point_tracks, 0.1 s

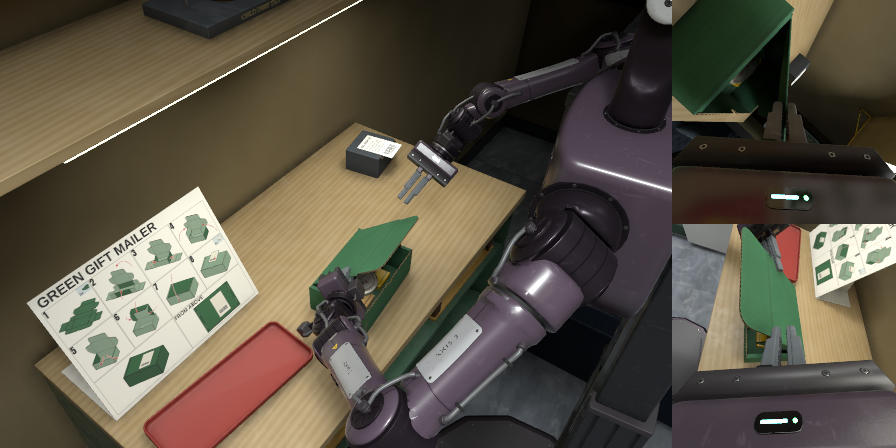R 158 -62 1314, -63 77 5, -77 -63 9, 7. L 24 111 1252, 13 -39 91, -53 -80 -27, 5. Base. Camera 1076, -1 -74 -68
0: (438.0, 154.9, 1.308)
1: (408.9, 199.5, 1.313)
2: (399.8, 192.1, 1.315)
10: (339.7, 302.5, 1.143)
11: (343.2, 269.4, 1.249)
12: (349.3, 278.4, 1.256)
base: (0.000, 0.000, 0.000)

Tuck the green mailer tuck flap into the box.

0: (434.2, 163.2, 1.260)
1: (403.6, 209.1, 1.267)
2: (396.0, 203.1, 1.269)
10: (339.5, 303.1, 1.144)
11: (343.6, 270.6, 1.250)
12: (348.4, 277.7, 1.255)
